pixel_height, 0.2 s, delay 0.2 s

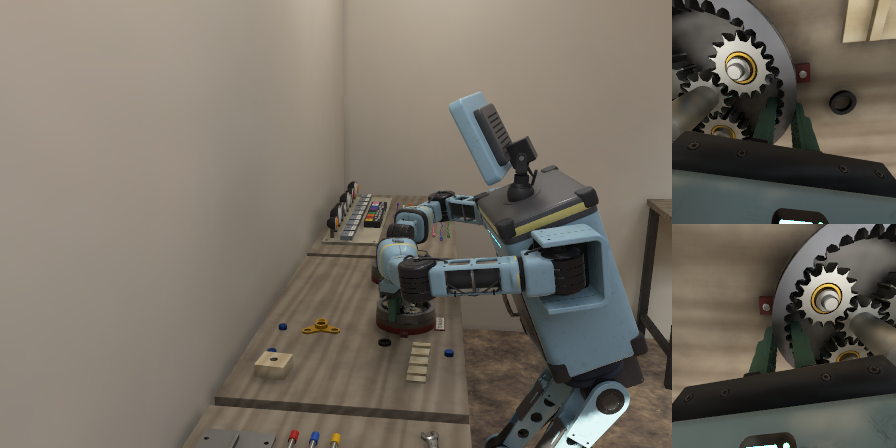R 201 778 1995, 2 100 0, 9 0 -100, 19. L 169 779 1846, 2 100 -1, -47 1 -88, 19. Base. Camera 831, 0 26 97, 100 1 0

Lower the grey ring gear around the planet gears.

R400296055500500500481 L394314055500500500481 B500500500
